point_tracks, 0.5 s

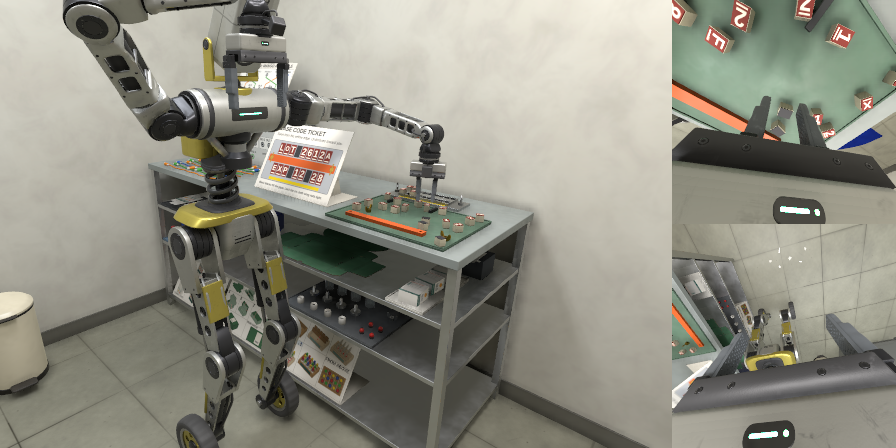R -153 -242 846, -2 94 33, -66 24 -71, 110. L 297 -87 1416, -2 94 33, 96 12 -27, 37. Base. Camera 1326, 2 -94 -34
0: (255.6, 35.2, 0.806)
1: (282.6, 99.9, 0.893)
2: (230.7, 102.2, 0.800)
10: (427.9, 161.0, 1.376)
11: (433.1, 197.7, 1.408)
12: (415.8, 196.0, 1.423)
base: (0.000, 0.000, 0.000)

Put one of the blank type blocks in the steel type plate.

10: (429.1, 172.5, 1.347)
11: (434.4, 210.0, 1.376)
12: (417.1, 207.5, 1.398)
base: (0.000, 0.000, -0.001)
